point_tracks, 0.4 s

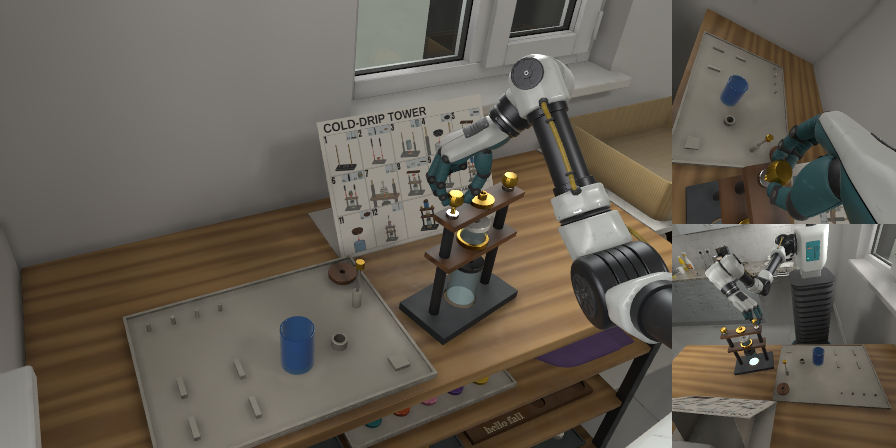R 201 -46 969, -4 80 59, -100 -3 -2, 21, tips 14 29 124, 23 65 126, 6 65 125, -10 43 56, -22 42 51. Base. Camera 825, 4 -80 -60
0: (468.0, 130.3, 0.898)
1: (467.8, 195.5, 0.970)
2: (443.4, 194.7, 0.969)
3: (0.014, 0.029, 0.124)
4: (0.023, 0.065, 0.126)
5: (0.006, 0.065, 0.125)
6: (-0.010, 0.043, 0.056)
7: (-0.022, 0.042, 0.051)
base: (0.000, 0.000, 0.000)

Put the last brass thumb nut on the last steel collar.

0: (466.7, 137.1, 0.904)
1: (462.2, 201.1, 0.976)
2: (446.9, 200.6, 0.975)
3: (0.015, 0.039, 0.121)
4: (0.023, 0.058, 0.124)
5: (0.006, 0.060, 0.123)
6: (-0.011, 0.042, 0.056)
7: (-0.021, 0.041, 0.051)
